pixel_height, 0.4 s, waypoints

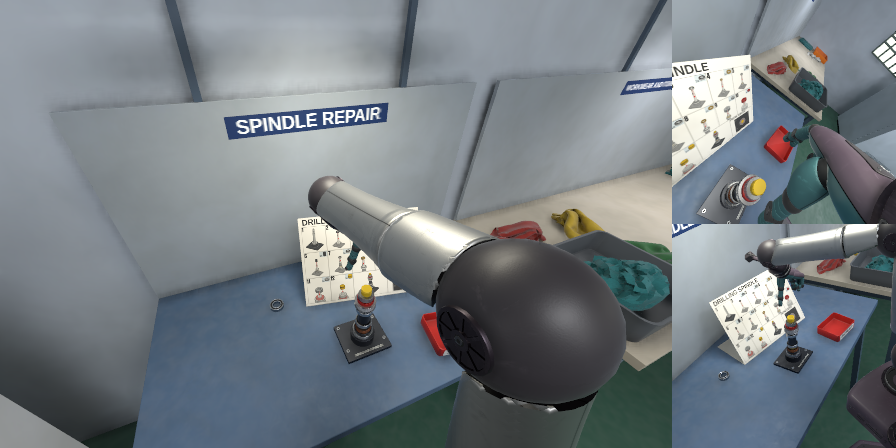R 87 451 477, -1 100 1, 94 1 35, 96, tips 15 -12 123, 24 105 124, 6 106 125, -10 40 66, -21 39 60. Base. Camera 765, 0 58 81, 100 0 0

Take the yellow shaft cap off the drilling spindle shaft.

R368260316499501499500t500500500m499500500r500500501l501500500 B500500500
